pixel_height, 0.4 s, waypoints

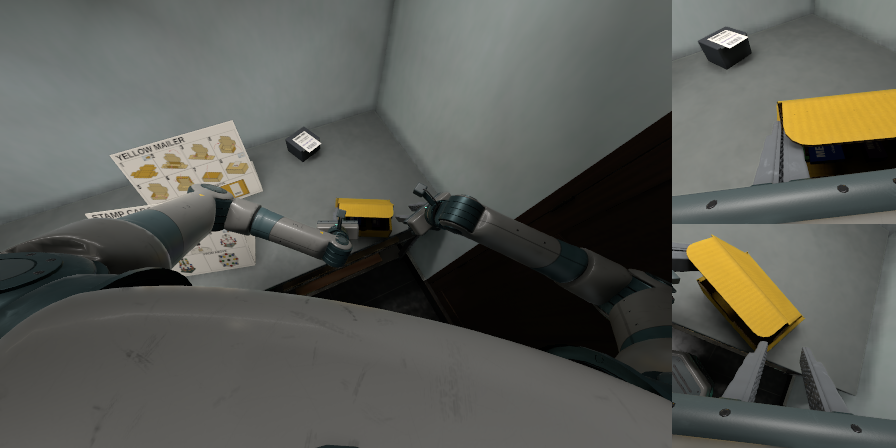R 226 666 372, -16 85 49, 78 -19 59, 45. L 8 758 430, 3 59 81, 100 -3 -1, 1. Base. Camera 874, 0 89 45, 100 0 0

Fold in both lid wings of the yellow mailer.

R380202215459420463500 L337211116499500499499 B500500500
